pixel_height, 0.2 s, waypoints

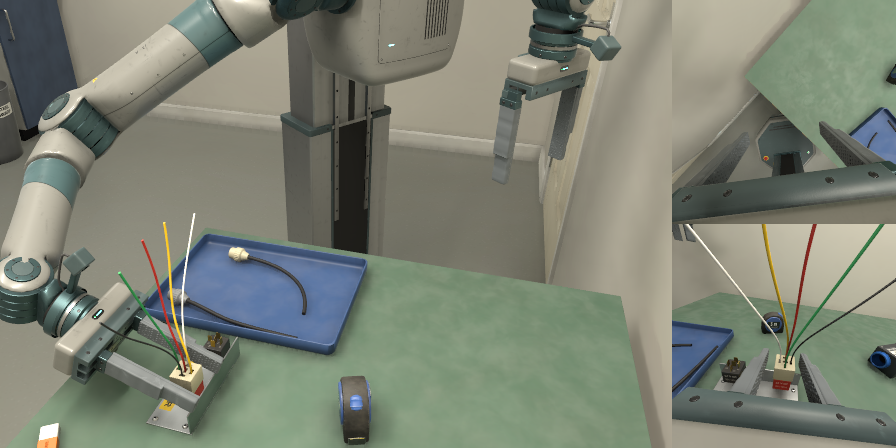R -171 555 516, 89 37 -26, -28 0 -96, 56. L 301 387 807, 0 100 0, -80 0 -60, 128. Camera 618, 0 53 85, 100 0 0

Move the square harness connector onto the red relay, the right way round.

R185373070500500500500 L529162230
